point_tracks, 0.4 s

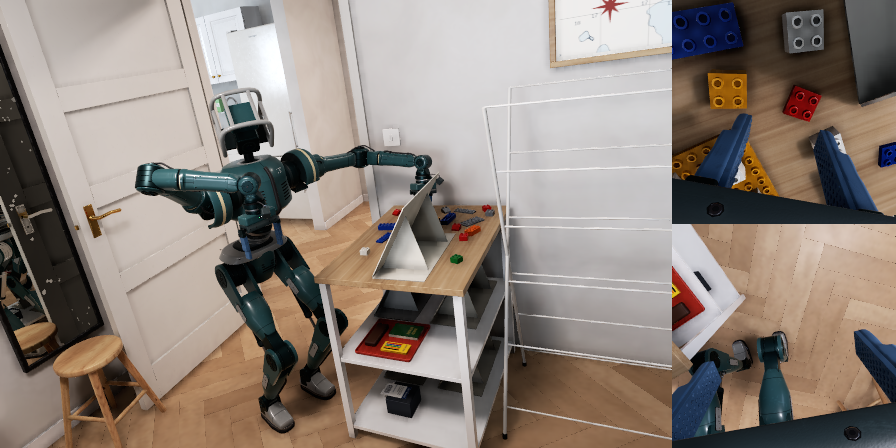R -222 74 1533, 17 93 33, -71 34 -61, 110. L 377 -58 2125, 4 98 18, -85 13 -51, 52. Base. Camera 1531, -17 -93 -33
0: (255.1, 210.7, 1.494)
1: (280.0, 239.3, 1.572)
2: (246.4, 254.8, 1.493)
10: (422.2, 181.9, 2.104)
11: (415.9, 210.6, 2.107)
12: (428.7, 208.7, 2.144)
base: (0.000, 0.000, 0.000)

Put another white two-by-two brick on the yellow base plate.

0: (255.1, 210.7, 1.494)
1: (280.0, 239.3, 1.572)
2: (246.5, 254.9, 1.493)
10: (427.8, 183.3, 2.083)
11: (418.8, 211.5, 2.102)
12: (435.9, 211.4, 2.099)
